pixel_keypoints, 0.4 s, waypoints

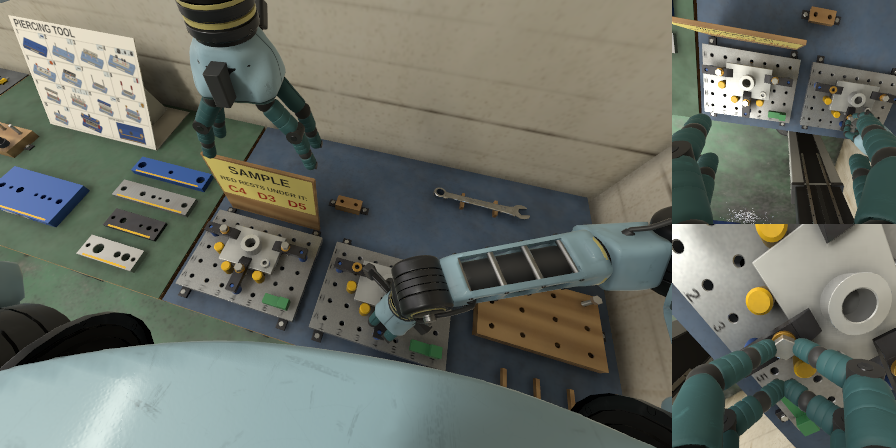R 113 191 552, 0 49 87, 75 -57 32, 11, tips 18 -13 131, 19 14 131, -19 6 127, -19 -5 127. L -95 -103 351, 0 49 87, 99 13 -7, 112, tips 19 66 131, 19 -66 131, -19 -66 131, -19 66 131. Base. Camera 652, 0 -49 -87

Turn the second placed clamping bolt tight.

R558622496542641508551644486t500518492i500472485m500484491r500516491 L395233500476388501378372500 B500500500
